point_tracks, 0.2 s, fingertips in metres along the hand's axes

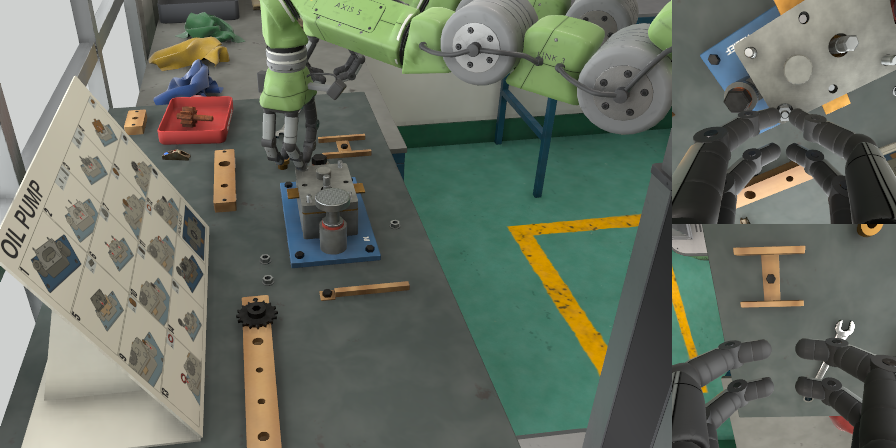R -11 -272 1340, 2 84 54, -99 9 -11, 18, tips 18 -17 131, 18 17 130, -18 17 130, -18 -17 130. L -69 -109 1123, 2 84 54, -38 51 -78, 7, tips 18 11 146, 18 -11 146, -18 -10 146, -18 10 146. Base. Camera 606, -2 -84 -54
0: (327.7, 17.1, 1.275)
1: (338.9, 79.5, 1.342)
2: (319.1, 80.7, 1.338)
3 thumb: (0.018, -0.017, 0.131)
4 index: (0.018, 0.017, 0.130)
5 middle: (-0.018, 0.017, 0.130)
6 ring: (-0.018, -0.017, 0.130)
10: (287.3, 83.5, 1.058)
11: (287.9, 158.5, 1.113)
12: (294.9, 151.3, 1.133)
13 thumb: (0.018, 0.011, 0.146)
14 index: (0.018, -0.011, 0.146)
15 middle: (-0.018, -0.010, 0.146)
16 ring: (-0.018, 0.010, 0.146)
base: (0.000, 0.000, 0.000)

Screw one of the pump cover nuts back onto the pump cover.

0: (327.8, 17.0, 1.275)
1: (339.0, 79.4, 1.342)
2: (319.2, 80.7, 1.338)
4 index: (0.018, 0.016, 0.130)
5 middle: (-0.018, 0.017, 0.131)
6 ring: (-0.018, -0.016, 0.131)
10: (285.9, 85.6, 1.051)
11: (290.9, 161.7, 1.103)
12: (289.4, 152.9, 1.129)
13 thumb: (0.018, 0.013, 0.147)
14 index: (0.018, -0.014, 0.146)
15 middle: (-0.018, -0.012, 0.146)
16 ring: (-0.018, 0.012, 0.146)
